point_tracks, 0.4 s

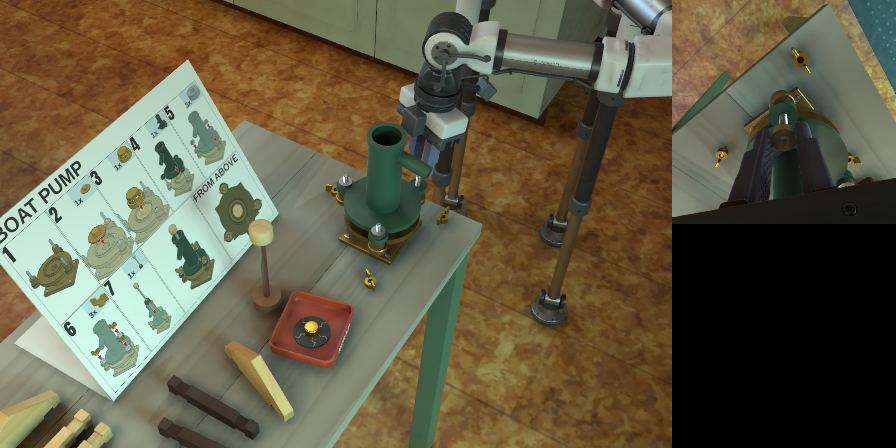R 135 -95 1319, -10 73 68, 54 62 -58, 21. Camera 1787, 0 -68 -74
0: (433.7, 100.8, 1.237)
1: (412.4, 155.8, 1.331)
2: (427.6, 170.5, 1.307)

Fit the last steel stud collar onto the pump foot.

0: (434.0, 102.7, 1.240)
1: (416.5, 161.1, 1.327)
2: (424.0, 168.3, 1.316)
